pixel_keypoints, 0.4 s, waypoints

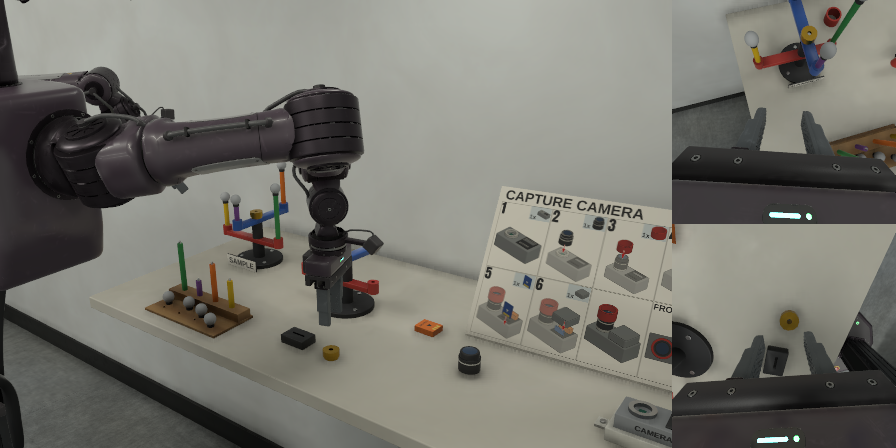R -10 160 1204, 3 94 33, -36 31 -88, 46. L -371 -91 1558, 47 70 54, 53 26 -80, 42. Base. Camera 1483, -3 -94 -33

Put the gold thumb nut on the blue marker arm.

R491578507498655507488682506 L311383500 B500500500
